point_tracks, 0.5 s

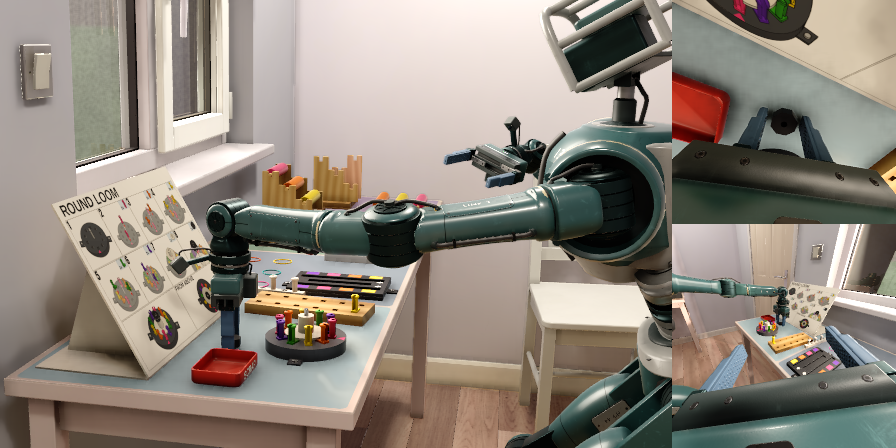R 280 -112 1850, -76 19 -63, -64 -44 64, 110. L -178 194 1497, -2 98 20, 4 -20 98, 45. Base. Camera 1259, 2 -98 -21
0: (505.6, 161.1, 1.925)
1: (492.4, 182.1, 1.809)
2: (446.7, 157.4, 1.891)
10: (229.1, 269.4, 1.472)
11: (232.5, 331.9, 1.529)
12: (226.6, 344.7, 1.465)
base: (0.000, 0.000, 0.000)

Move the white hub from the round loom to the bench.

10: (237.0, 235.2, 1.459)
11: (237.6, 299.8, 1.512)
12: (231.9, 310.1, 1.457)
